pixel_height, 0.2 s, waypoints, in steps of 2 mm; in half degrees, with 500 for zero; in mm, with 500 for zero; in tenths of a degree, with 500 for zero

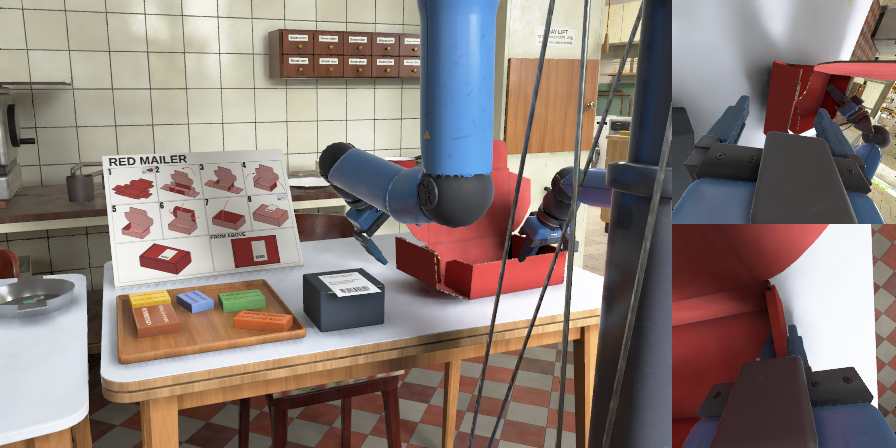R 436 383 1325, -21 86 46, 91 0 41, 14. L 121 288 1164, 52 73 45, 68 -67 31, 94. Base. Camera 1165, 0 22 98, 100 0 0

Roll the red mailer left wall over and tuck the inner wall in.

R526269381503499502496 L396238438499500500500 B500500500
